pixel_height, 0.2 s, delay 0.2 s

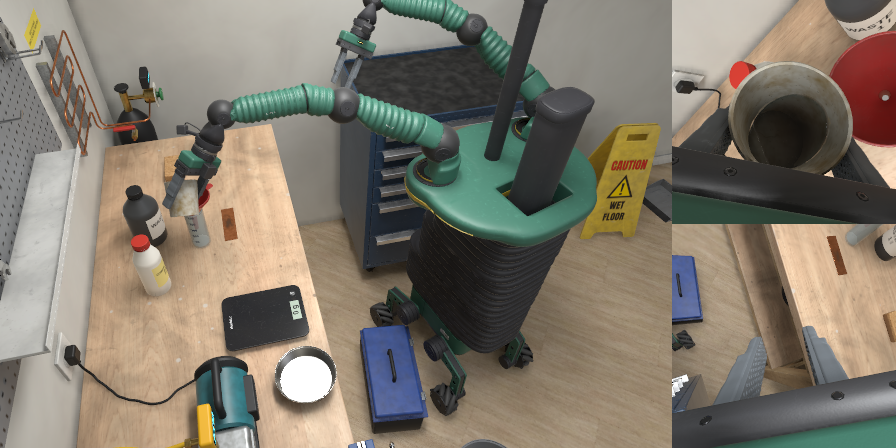R 17 891 1444, -38 82 -44, -87 -47 -13, 40. L -409 958 973, -49 79 -38, 45 60 66, 79. Base. Camera 1211, 0 73 68, 100 0 0

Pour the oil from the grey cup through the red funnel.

R341081319 L179200256476500497490 B500500500
